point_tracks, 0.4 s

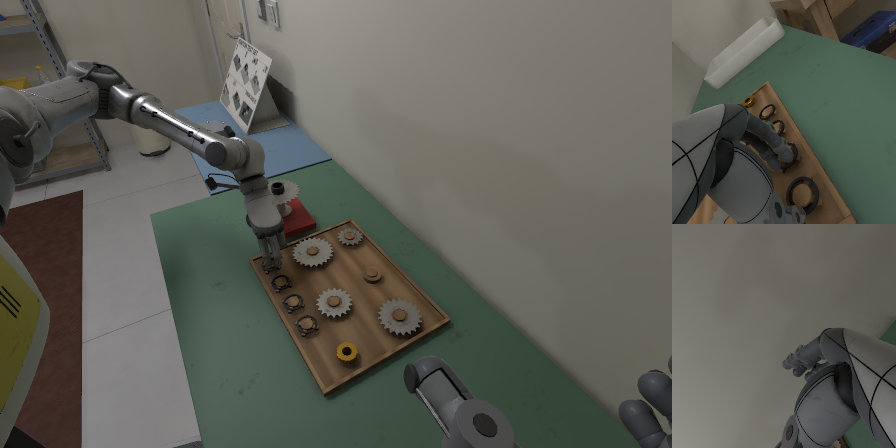R 97 66 145, -11 -61 78, 95 15 26, 104, tips 9 -10 133, 25 112 135, 7 113 135, -11 113 131. L -161 70 852, 4 79 61, -46 -53 71, 48, tips 13 -19 134, 26 -83 135, 6 -83 135, -11 -43 71. Base. Camera 654, -3 -77 -64
0: (1116.7, 1207.7, 0.051)
1: (442.1, 380.4, 0.129)
2: (687.5, 392.2, 0.161)
3: (0.009, -0.010, 0.133)
4: (0.025, 0.112, 0.135)
5: (0.007, 0.113, 0.135)
6: (-0.011, 0.113, 0.131)
10: (257.4, 211.7, 0.779)
11: (261.8, 244.8, 0.876)
12: (271.3, 261.7, 0.828)
13: (0.013, -0.019, 0.134)
14: (0.026, -0.083, 0.135)
15: (0.006, -0.083, 0.135)
16: (-0.011, -0.043, 0.071)
base: (0.000, 0.000, 0.000)

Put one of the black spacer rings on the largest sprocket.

0: (1115.5, 1209.8, 0.051)
1: (441.1, 380.7, 0.129)
2: (687.2, 392.2, 0.161)
10: (258.2, 213.5, 0.784)
11: (262.6, 246.2, 0.881)
12: (272.1, 263.1, 0.833)
13: (0.013, -0.018, 0.134)
